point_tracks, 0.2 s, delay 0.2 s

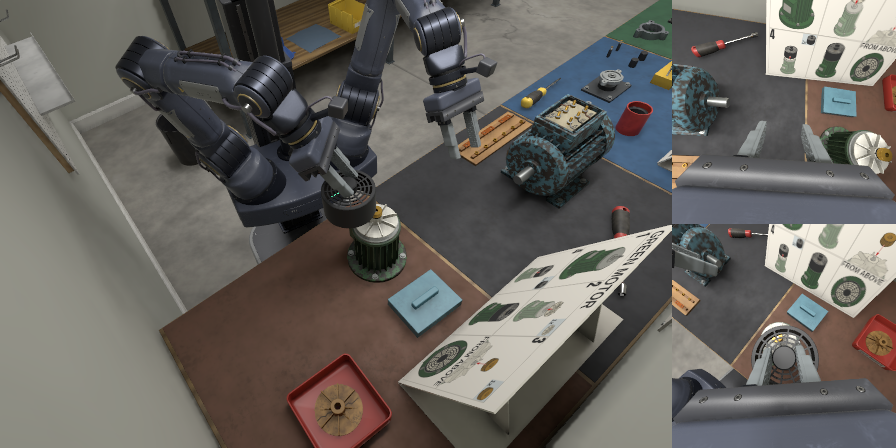R 22 -76 744, 58 58 57, -21 78 -59, 33. L 260 -155 827, 34 87 36, -80 46 -37, 50. Base. Camera 795, -9 -62 -78
0: (305.6, 134.6, 0.676)
1: (349.6, 170.9, 0.759)
2: (344.0, 191.9, 0.728)
10: (449.7, 87.3, 0.784)
11: (451.7, 153.1, 0.814)
12: (475.4, 139.4, 0.840)
base: (0.000, 0.000, 0.000)

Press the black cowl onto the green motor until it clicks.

0: (337.3, 141.8, 0.693)
1: (375.6, 181.7, 0.769)
2: (374.4, 189.5, 0.757)
10: (449.9, 87.3, 0.784)
11: (451.8, 153.1, 0.814)
12: (475.5, 139.4, 0.840)
